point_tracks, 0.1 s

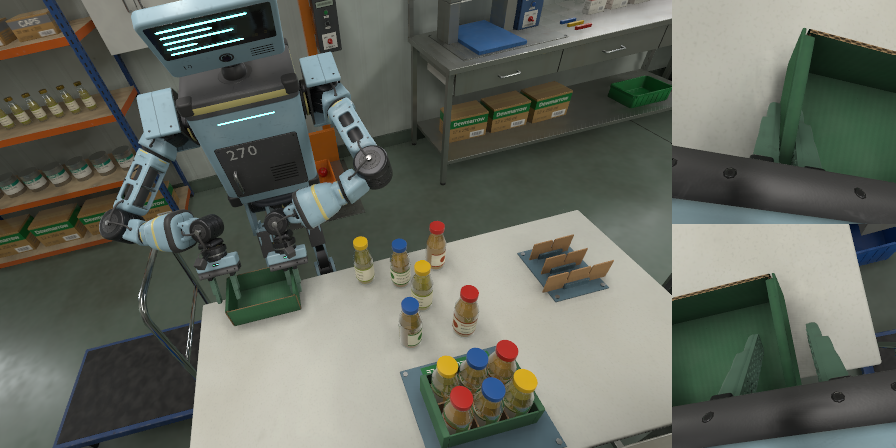R -311 211 1043, 23 95 20, -97 24 -4, 44. L -120 191 1073, 22 95 20, -97 23 -4, 9. Base. Camera 878, -15 -72 -68
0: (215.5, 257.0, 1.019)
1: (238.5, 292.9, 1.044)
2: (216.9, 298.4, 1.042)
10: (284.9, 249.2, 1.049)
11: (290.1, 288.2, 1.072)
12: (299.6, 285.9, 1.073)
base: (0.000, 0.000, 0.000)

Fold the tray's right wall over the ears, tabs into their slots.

0: (211.3, 248.4, 1.001)
1: (234.9, 285.1, 1.027)
2: (212.9, 290.7, 1.024)
10: (285.1, 249.7, 1.049)
11: (291.7, 288.2, 1.074)
12: (298.4, 286.6, 1.075)
